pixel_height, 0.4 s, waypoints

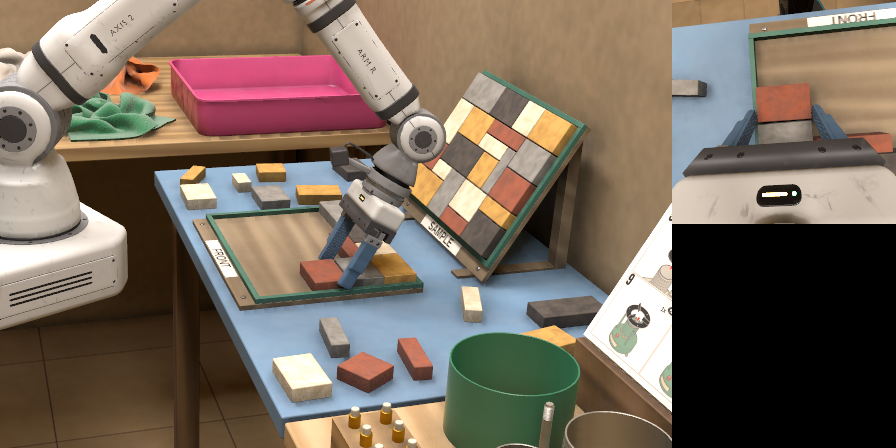R 33 629 1417, -46 87 -16, -32 0 95, 80. Camera 661, 2 37 93, 100 -5 0

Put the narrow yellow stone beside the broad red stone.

R337262038500500500500
